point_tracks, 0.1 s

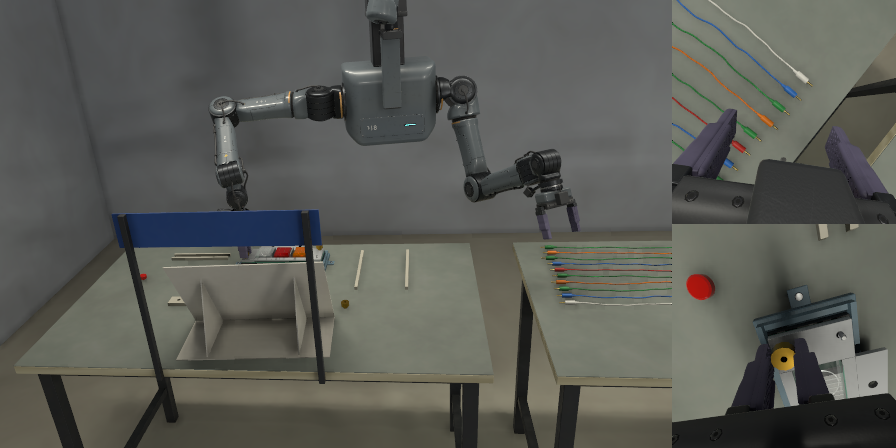R -314 98 2053, 7 91 41, 21 -41 89, 24. L 662 22 1740, 22 97 1, -93 21 -31, 94. Base. Camera 958, -7 -91 -40
0: (239.7, 219.6, 2.005)
1: (242.3, 254.1, 2.034)
2: (246.6, 248.4, 2.073)
10: (551.3, 190.5, 1.739)
11: (544.6, 234.6, 1.722)
12: (575.9, 226.1, 1.758)
base: (0.000, 0.000, 0.000)

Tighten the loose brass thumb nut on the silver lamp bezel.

0: (239.6, 219.6, 2.005)
1: (240.6, 253.2, 2.041)
2: (248.2, 249.2, 2.066)
10: (551.3, 190.5, 1.739)
11: (544.5, 234.6, 1.722)
12: (575.9, 226.2, 1.758)
